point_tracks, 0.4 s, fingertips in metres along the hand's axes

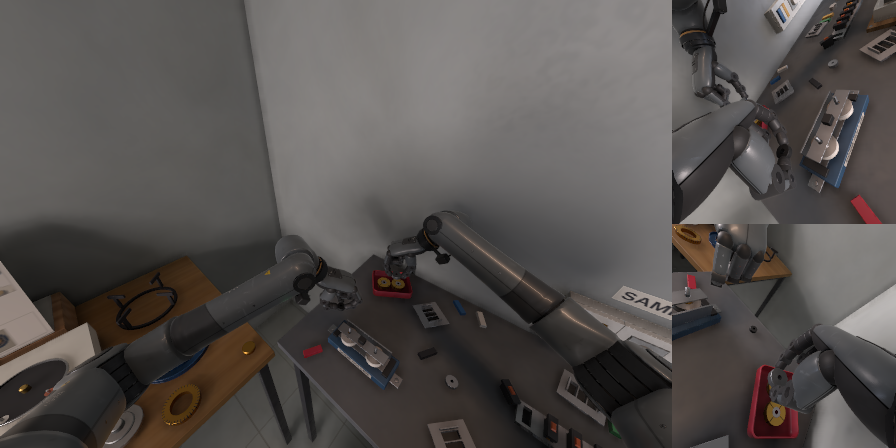R 187 148 687, 0 84 55, -90 -24 37, 11, tips 17 27 123, 25 64 125, 6 45 64, -14 43 56. L 14 222 599, 0 84 54, -97 14 -21, 7, tips 17 -29 107, 25 -60 109, 6 -45 65, -13 -41 59. Base. Camera 620, 0 -84 -54
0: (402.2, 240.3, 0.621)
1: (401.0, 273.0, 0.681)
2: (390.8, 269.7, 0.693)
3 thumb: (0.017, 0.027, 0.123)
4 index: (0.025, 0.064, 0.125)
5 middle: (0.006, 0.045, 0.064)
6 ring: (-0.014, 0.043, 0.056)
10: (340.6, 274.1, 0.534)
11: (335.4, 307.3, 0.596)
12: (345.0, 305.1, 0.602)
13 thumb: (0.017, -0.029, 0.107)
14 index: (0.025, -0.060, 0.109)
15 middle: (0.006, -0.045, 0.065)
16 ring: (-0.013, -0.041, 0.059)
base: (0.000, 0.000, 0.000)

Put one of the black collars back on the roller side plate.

0: (402.2, 240.2, 0.621)
1: (399.1, 272.3, 0.683)
2: (392.6, 270.2, 0.690)
3 thumb: (0.019, 0.036, 0.121)
4 index: (0.024, 0.055, 0.122)
6 ring: (-0.013, 0.043, 0.056)
10: (352.0, 291.1, 0.516)
11: (346.7, 323.4, 0.579)
12: (354.0, 321.6, 0.583)
13 thumb: (0.018, -0.032, 0.106)
14 index: (0.025, -0.057, 0.107)
